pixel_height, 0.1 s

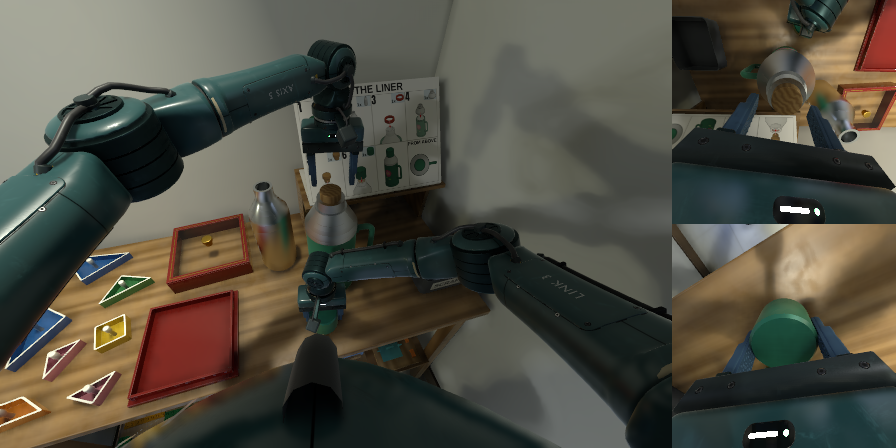R -32 648 307, 1 100 0, -100 1 -7, 73. L -6 313 450, 0 100 -1, -100 0 -6, 68. Base. Camera 678, 0 71 71, 100 0 0

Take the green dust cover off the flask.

R323315031500500500487 L332177366500500500500 B500500500
